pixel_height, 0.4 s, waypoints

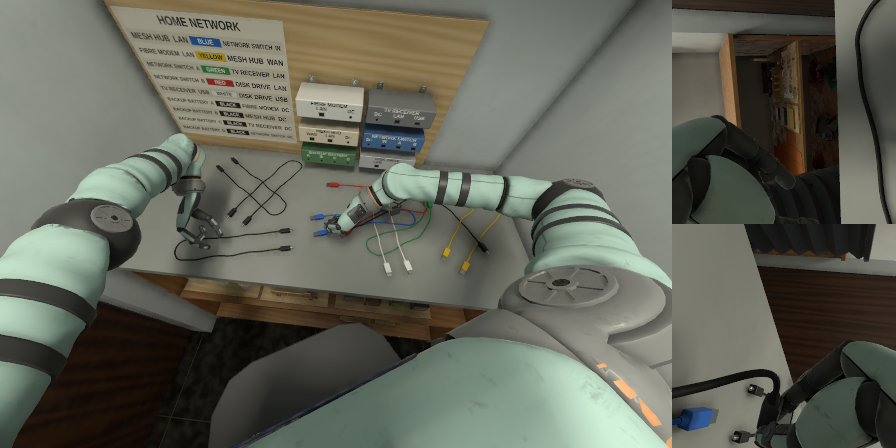R 4 494 330, -60 71 37, -52 1 -86, 0, tips 13 32 105, 13 51 106, 5 37 53. L -282 489 272, 58 75 -31, 47 0 88, 16, tips 12 -19 105, 13 -59 105, 6 -36 63. Base. Head -22 50. Camera 571, 3 83 55, 100 -4 0

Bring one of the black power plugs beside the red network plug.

R327242050499451499500t502513496i502488496m500500501 L211238082500500500501i500500500m500500500 B500500500 E501500
